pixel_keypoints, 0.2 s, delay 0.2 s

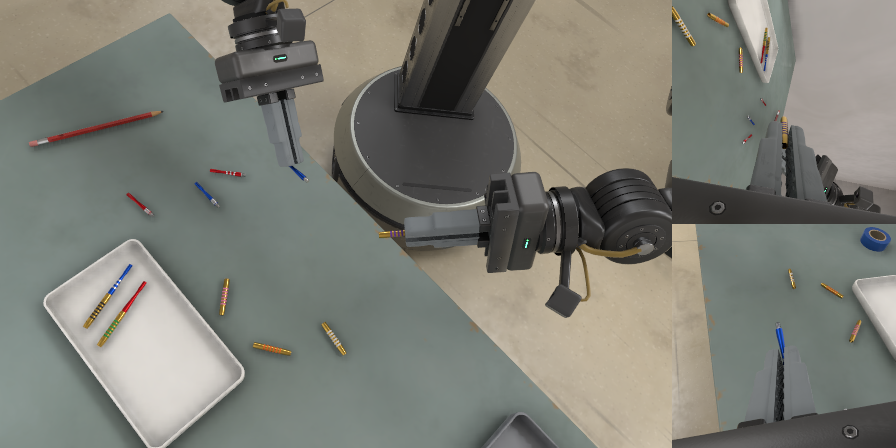R -55 -82 624, 20 94 26, -74 32 -59, 3. L 84 8 555, -99 8 12, -14 -59 -79, 6. Camera 636, 11 -42 -90

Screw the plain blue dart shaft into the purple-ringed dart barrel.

R401319471458461440451467433 L697497500579501504579518496
